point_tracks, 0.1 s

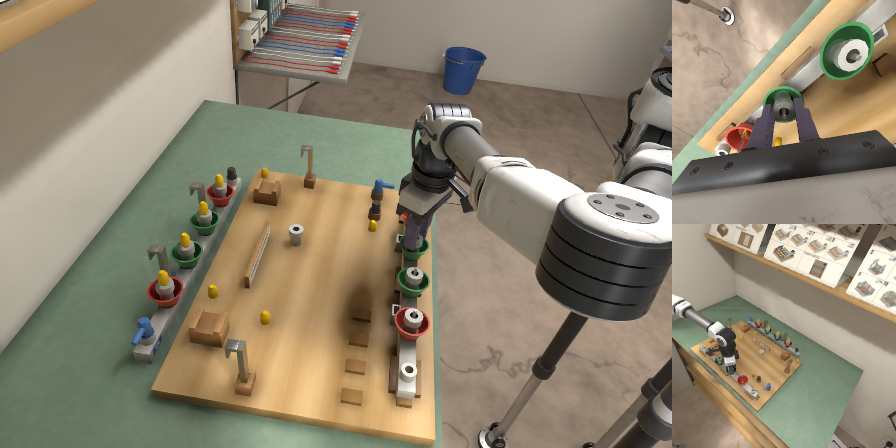R 142 24 863, -9 76 64, -62 46 -64, 27. Base. Camera 652, 9 -76 -64
0: (429.3, 181.3, 0.786)
1: (421.4, 230.0, 0.878)
2: (407.9, 242.6, 0.848)
base: (0.000, 0.000, 0.000)

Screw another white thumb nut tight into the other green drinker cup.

0: (429.2, 181.3, 0.786)
1: (423.2, 228.7, 0.881)
2: (406.1, 244.0, 0.845)
